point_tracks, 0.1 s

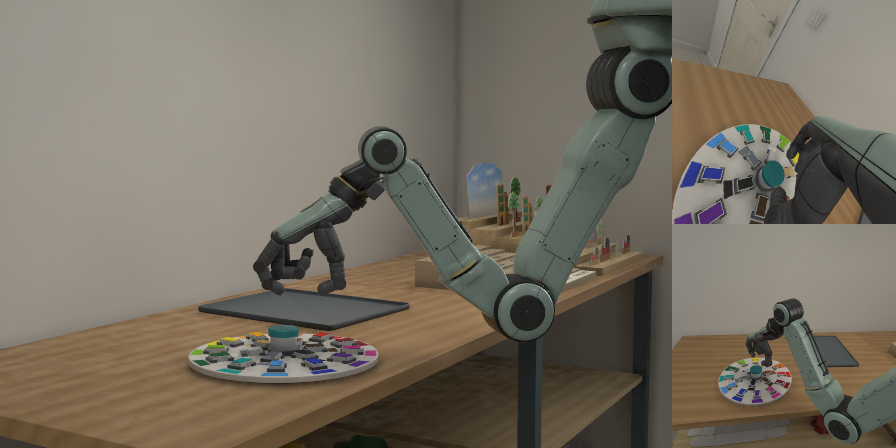R -55 112 1515, -2 99 10, -100 -2 0, 31, tips 21 21 131, 21 91 132, 7 52 90, -13 49 80. Base. Camera 364, 0 -100 -10
0: (301.1, 218.0, 1.503)
1: (316.4, 294.3, 1.515)
2: (283.7, 293.7, 1.515)
3: (0.021, 0.021, 0.131)
4: (0.021, 0.091, 0.132)
5: (0.007, 0.052, 0.090)
6: (-0.013, 0.049, 0.080)
base: (0.000, 0.000, 0.000)

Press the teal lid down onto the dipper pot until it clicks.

0: (305.0, 209.9, 1.500)
1: (321.4, 285.9, 1.514)
2: (288.9, 286.4, 1.508)
base: (0.000, 0.000, -0.001)
